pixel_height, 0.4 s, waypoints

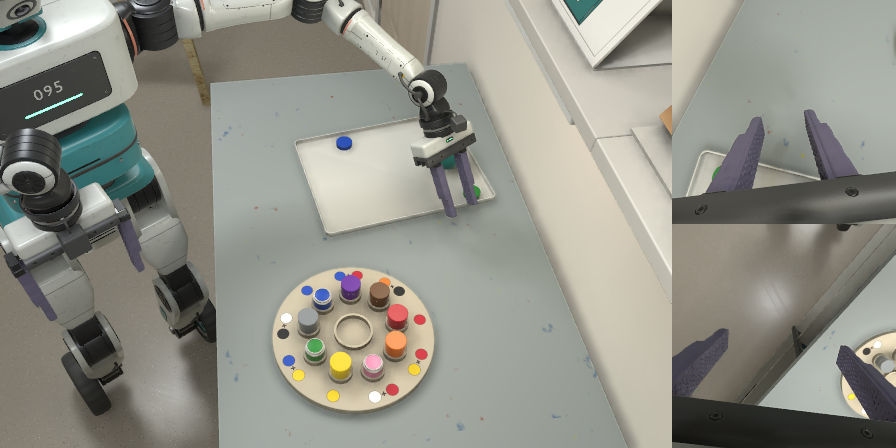R -352 809 539, 0 100 0, 79 0 62, 128. L 269 1045 902, 33 84 -44, -81 0 -59, 48. Camera 1123, 0 78 63, 100 -1 0

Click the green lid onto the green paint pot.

R093284313500500500500 L473180054497498498500
